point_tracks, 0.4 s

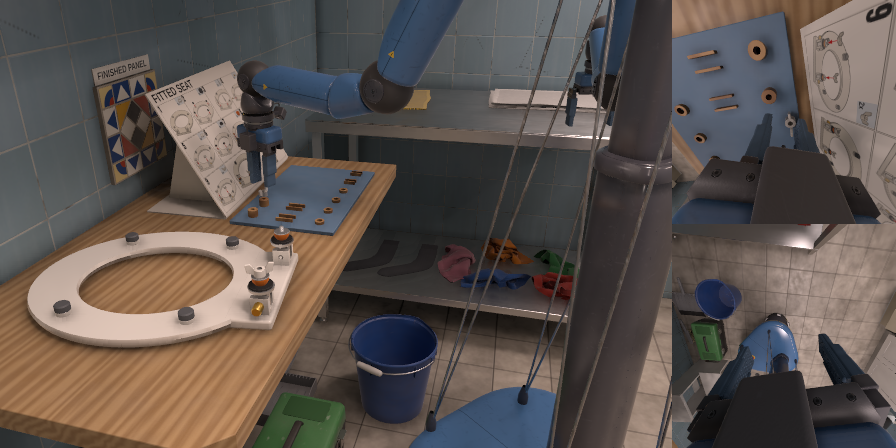R 663 -270 1497, 2 91 42, 100 -1 -1, 94. L -166 -102 1297, 2 91 42, -79 -24 56, 34. Base. Camera 509, -2 -91 -42
0: (596.7, 72.9, 1.446)
1: (566.7, 119.9, 1.498)
2: (610.6, 119.2, 1.496)
10: (257.9, 125.9, 1.247)
11: (253.4, 175.5, 1.312)
12: (270.5, 180.2, 1.282)
base: (0.000, 0.000, 0.000)

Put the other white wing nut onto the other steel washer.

0: (596.8, 72.9, 1.446)
1: (566.8, 119.9, 1.497)
2: (610.6, 119.2, 1.496)
10: (257.8, 125.2, 1.263)
11: (252.8, 174.2, 1.327)
12: (270.4, 178.6, 1.299)
